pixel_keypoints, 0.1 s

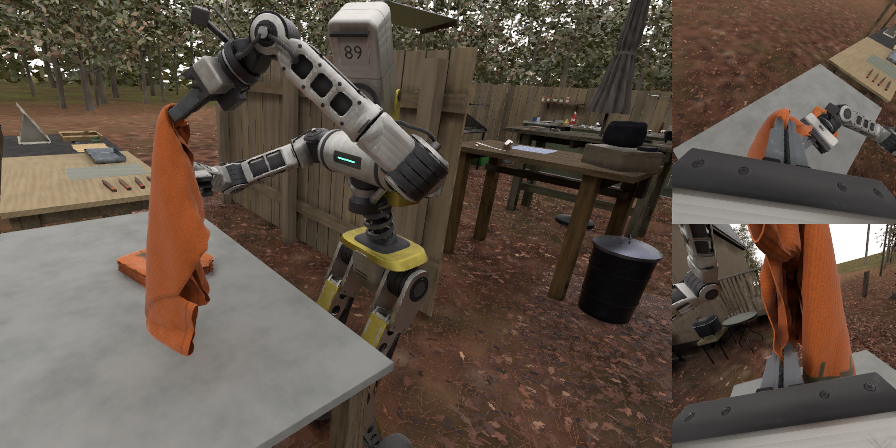R -280 -45 737, 54 42 -73, -83 15 -53, 3. L -264 -189 624, -83 43 35, 22 -33 92, 4. Base. Camera 1347, 6 -93 -35

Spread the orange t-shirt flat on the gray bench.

R346433503364463501355464505 L396270498350331503339333495
